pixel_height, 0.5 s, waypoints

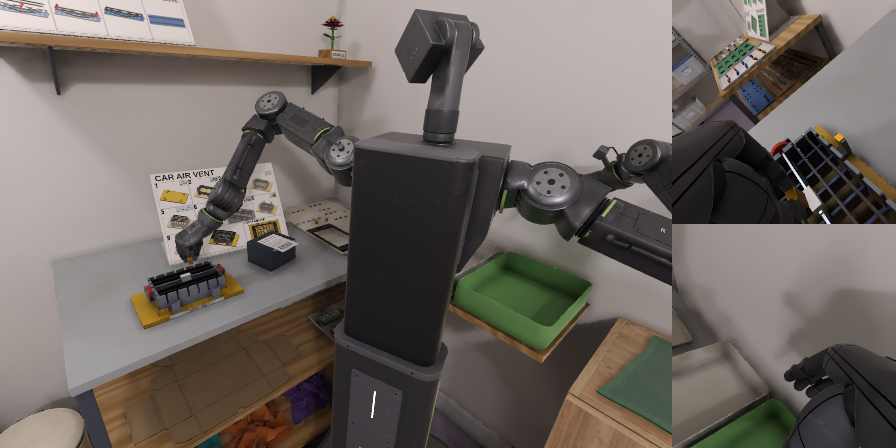R 577 271 801, -50 85 16, 33 2 94, 81, tips 13 -10 103, 18 89 104, 3 90 105, -11 90 102, -24 88 86. L -374 461 800, -10 99 10, 84 3 55, 1, tips 12 -31 104, 13 -51 106, 5 -38 54, -8 -35 48, -18 -34 43. Base. Camera 578, 1 40 92, 100 -4 0

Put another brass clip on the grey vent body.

R561203308500500500500t500500500i500500500r500500500l500500500 L173290076494488476499t501492497i501508497m500500500r500500500l500500500 B500500500
